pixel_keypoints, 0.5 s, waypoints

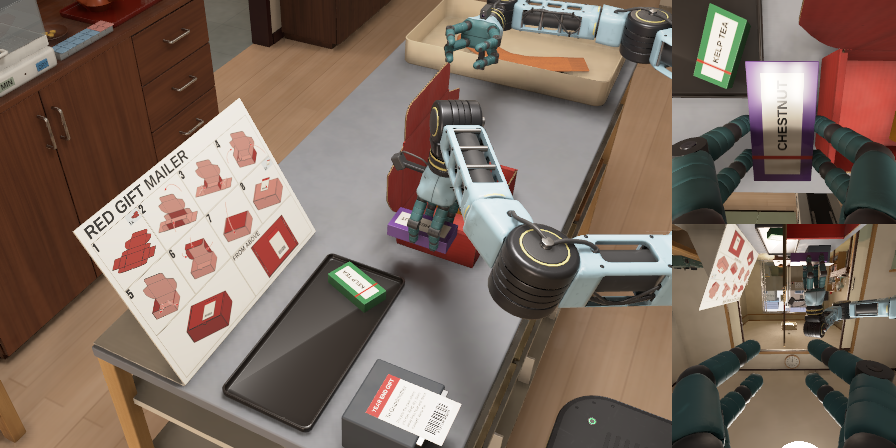R 257 -341 1426, -48 57 -67, 88 30 -37, 42, tips 18 -29 131, 19 29 131, -19 29 131, -19 -29 131. L 166 7 1241, -7 74 67, 47 -56 68, 50, tips 19 32 131, 19 -35 131, -19 -34 131, -19 32 131. Base. Camera 1764, -1 -77 -64

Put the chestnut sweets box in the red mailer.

R647209501612238502643248501i500500500r500500500 L635368574628435565617459575t500485497i500524494m500525494r500477494 B500500500
